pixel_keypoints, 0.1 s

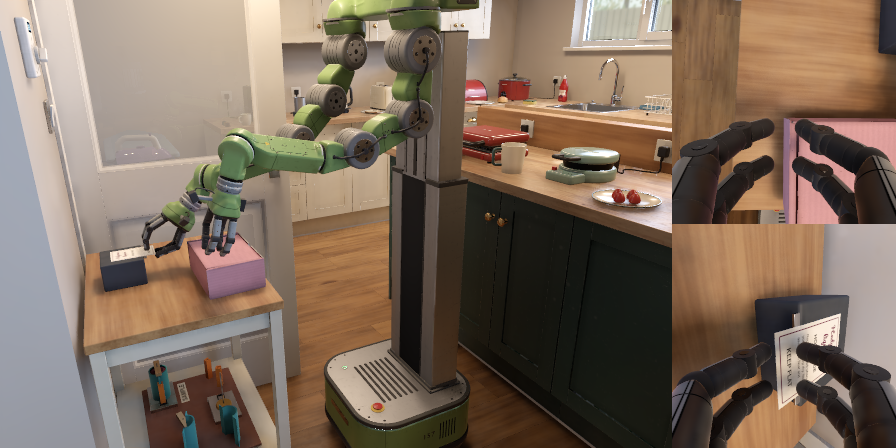R -514 66 1414, -63 78 -3, -66 -56 -50, 20, tips 19 -17 147, 18 18 147, -18 18 146, -18 -18 147. L -298 58 1232, -28 92 26, -45 -36 82, 16, tips 19 16 147, 18 -16 146, -18 -16 147, -18 16 146. Base. Camera 1394, -3 -94 -33

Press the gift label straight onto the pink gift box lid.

R343485498320539497311530500t500506500i500495500m500495500r500505500 L389466500376528502380539498t500500500i500500500m500500500r500500500 B500500500
